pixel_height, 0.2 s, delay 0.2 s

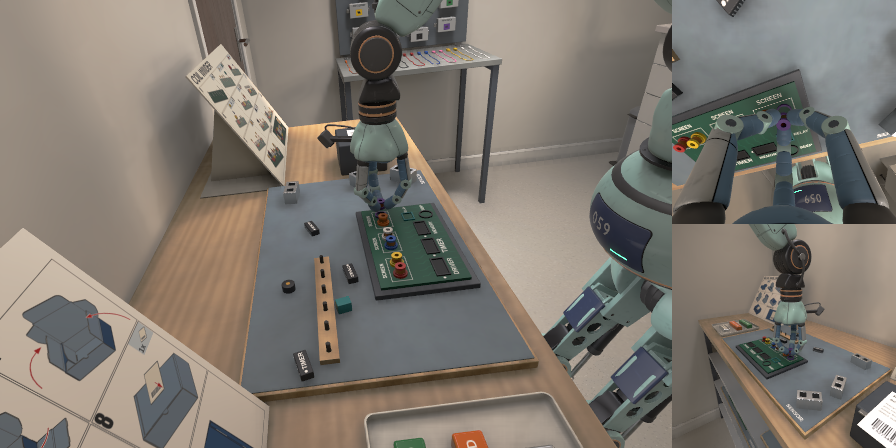R 46 359 648, -1 100 0, 71 0 70, 9, tips 0 -13 145, 11 6 145, -11 6 145. Base. Camera 417, -5 52 85, 100 9 0

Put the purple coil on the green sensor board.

R380205050500500500491t500508496i488494494m512493493 B500500500
